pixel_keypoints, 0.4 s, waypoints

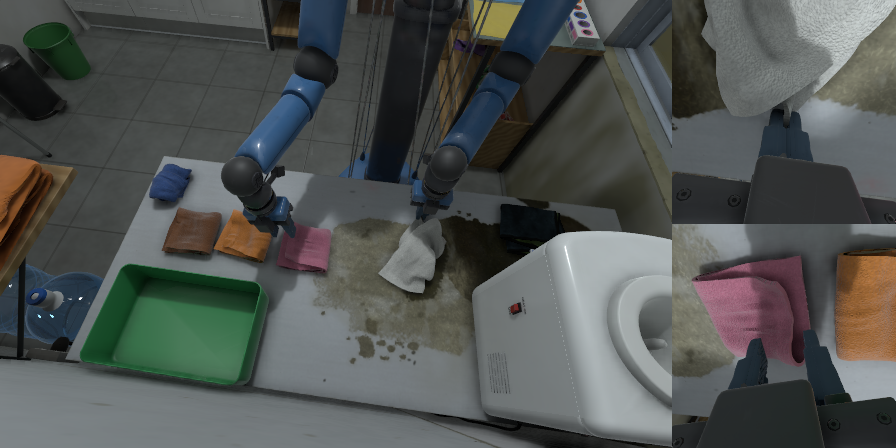R -132 17 775, 20 48 86, -97 -3 24, 36. L 238 -29 865, -2 46 89, -99 -14 5, 3. Base. Camera 1540, 2 -46 -89

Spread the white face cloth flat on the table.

R428471500457509500436508500 L596449505580484504586484505 B500500500
